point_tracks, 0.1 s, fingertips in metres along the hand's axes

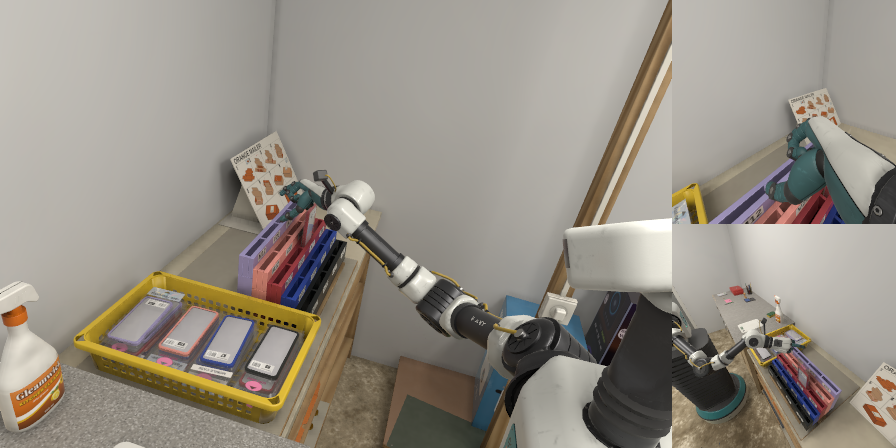R -138 -43 1172, -81 49 32, -17 -71 68, 55, tips 15 8 124, 21 42 64, 4 114 124, -10 38 59, -21 38 54. Base. Camera 1650, 13 -88 -45
0: (318.9, 182.2, 1.134)
1: (283.4, 216.4, 1.147)
2: (280.8, 196.6, 1.198)
3 thumb: (0.015, 0.008, 0.124)
4 index: (0.021, 0.042, 0.064)
5 middle: (0.004, 0.114, 0.124)
6 ring: (-0.010, 0.038, 0.059)
7 little: (-0.021, 0.038, 0.054)
base: (0.000, 0.000, 0.000)

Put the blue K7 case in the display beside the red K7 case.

0: (305.1, 186.9, 1.116)
1: (274.8, 226.5, 1.130)
2: (268.4, 205.9, 1.177)
7 little: (-0.021, 0.037, 0.054)
